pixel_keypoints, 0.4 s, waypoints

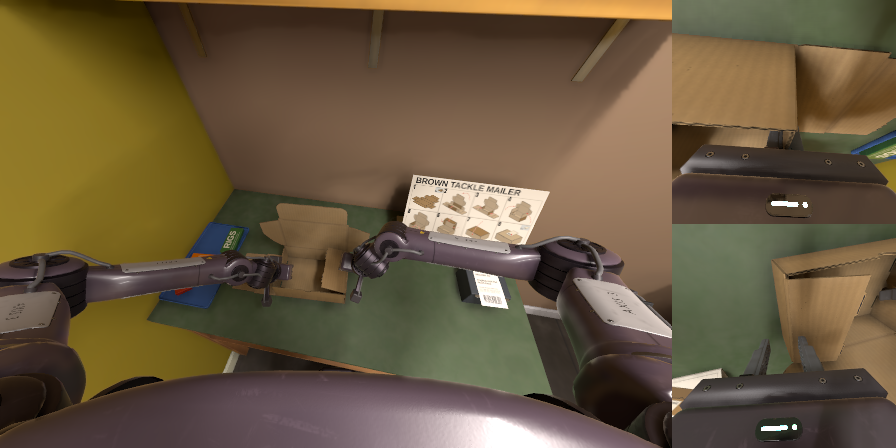R 53 143 725, -15 27 95, -97 -24 -8, 40. L -190 160 806, 6 14 99, -99 -10 8, 3. Base. Head 2 52. Camera 758, 0 -62 -79

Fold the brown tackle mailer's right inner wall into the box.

R505566560512566550500563561 L436570505445566503449566504 B500500500 E500500
